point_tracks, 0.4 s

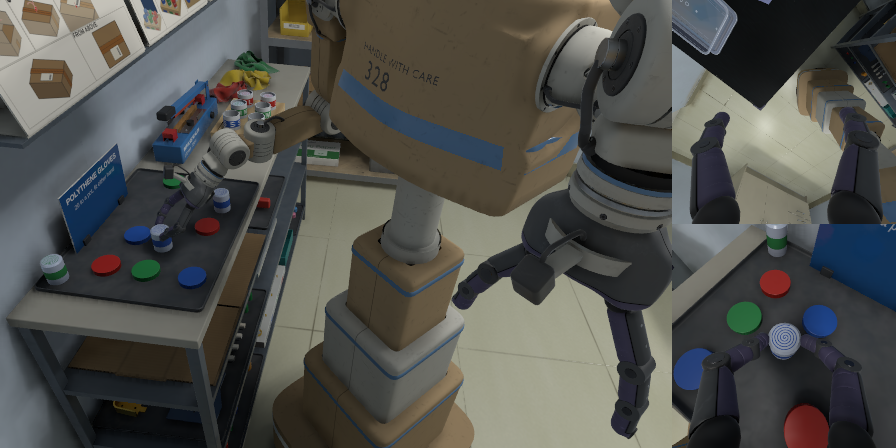R -384 10 1022, -67 72 17, -44 -57 69, 34, tips 0 -25 146, 0 26 146. L 164 104 377, -6 78 62, -63 -51 58, 126, tips 0 75 146, 0 -74 147. Base. Camera 722, 6 -78 -62
0: (195.3, 187.6, 1.002)
1: (164.0, 234.6, 1.003)
2: (159.5, 220.4, 1.040)
3: (0.000, -0.025, 0.146)
4: (0.000, 0.026, 0.146)
10: (596.5, 238.0, 0.303)
11: (464.8, 295.9, 0.420)
12: (624.9, 417.7, 0.334)
13: (0.000, 0.075, 0.146)
14: (0.000, -0.074, 0.147)
base: (0.000, 0.000, 0.000)

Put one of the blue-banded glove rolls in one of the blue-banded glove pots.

0: (198.6, 180.7, 1.015)
1: (166.4, 224.1, 1.025)
2: (163.9, 214.0, 1.053)
3: (0.000, -0.014, 0.143)
4: (0.000, 0.010, 0.142)
10: (596.6, 237.9, 0.303)
11: (464.8, 296.0, 0.420)
12: (625.0, 417.7, 0.334)
